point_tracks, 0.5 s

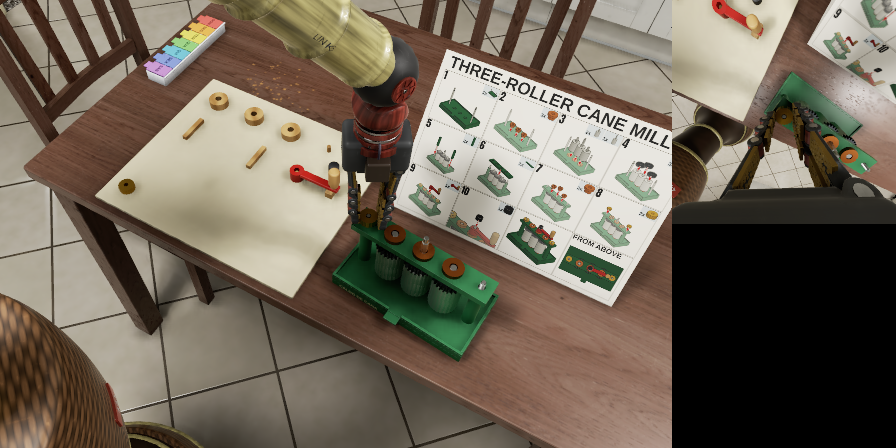R 52 -20 920, -2 58 82, 100 -1 3, 28. Camera 898, 1 -57 -82
0: (373.4, 159.2, 0.822)
1: (352.8, 210.5, 0.919)
2: (383.2, 210.1, 0.921)

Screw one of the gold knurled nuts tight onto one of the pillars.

0: (372.9, 158.4, 0.822)
1: (352.0, 198.9, 0.931)
2: (383.2, 220.2, 0.909)
